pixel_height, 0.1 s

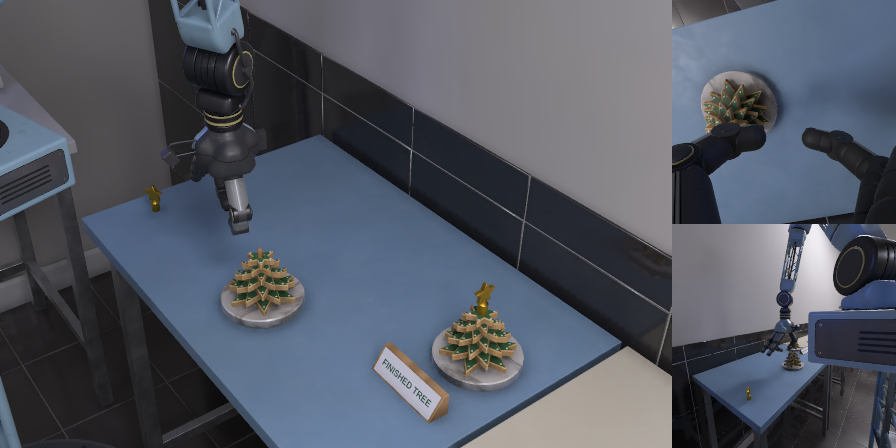R -178 841 1238, -1 100 2, -34 -2 94, 35, tips 0 -30 158, 30 124 157, 0 29 160, -30 125 157. Camera 971, 0 57 82, 100 1 0

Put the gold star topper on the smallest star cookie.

R219209125501512500500t500499500i500500500m500500500r500501500
